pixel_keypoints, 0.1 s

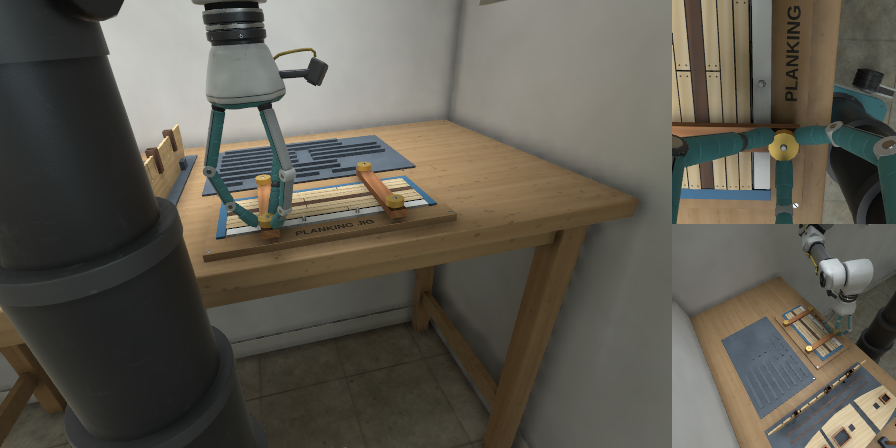R -91 -11 454, 5 87 49, -27 48 -83, 20, tips 0 -16 199, 14 8 199, -15 9 199. Base. Camera 1070, -6 -87 -49

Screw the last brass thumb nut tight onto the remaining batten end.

R415350498436480484424493514t500511496i485491494m516491494 B500500500
